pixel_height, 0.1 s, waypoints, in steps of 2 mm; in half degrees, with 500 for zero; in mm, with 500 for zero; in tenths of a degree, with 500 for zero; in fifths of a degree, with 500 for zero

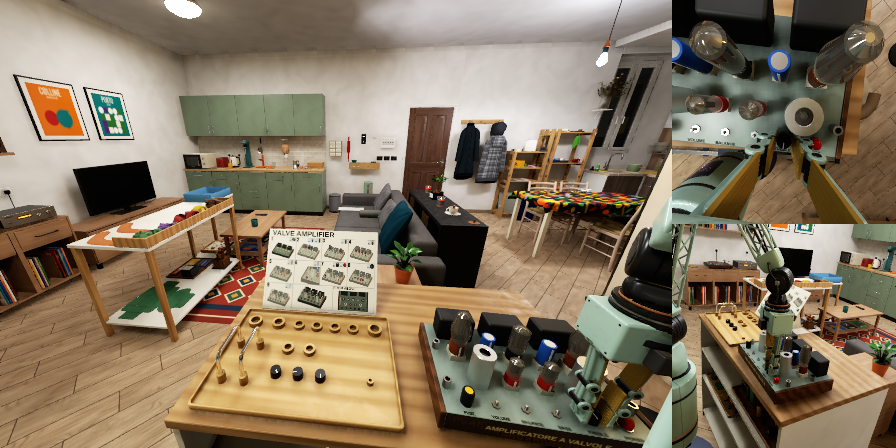R 516 513 323, 0 100 0, 98 0 -19, 28. Base. Head -17 20. Camera 1485, 0 34 94, 100 0 0

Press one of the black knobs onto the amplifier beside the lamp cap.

R592409485500500500515 B500500501 E503500
